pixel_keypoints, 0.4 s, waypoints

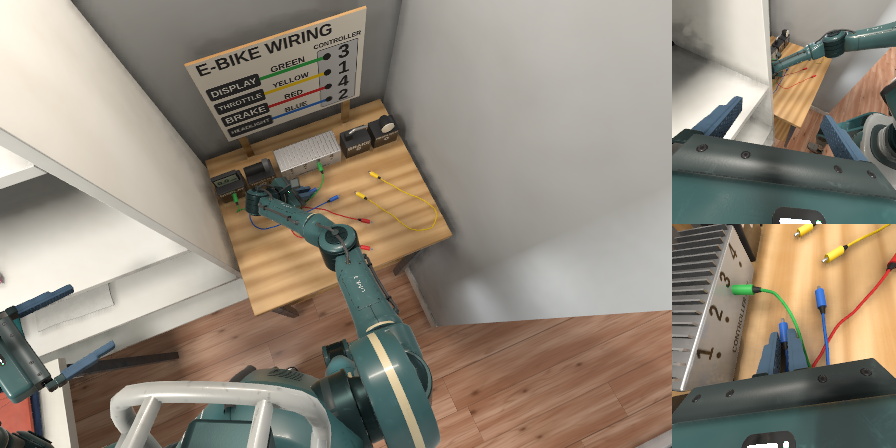R -87 -101 1081, 60 -20 78, 58 77 -25, 11. L -416 159 567, 58 -40 71, 66 75 -11, 110. Base. Camera 1836, -1 -30 -95

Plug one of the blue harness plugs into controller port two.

R444460500468445502476463497 L158717500
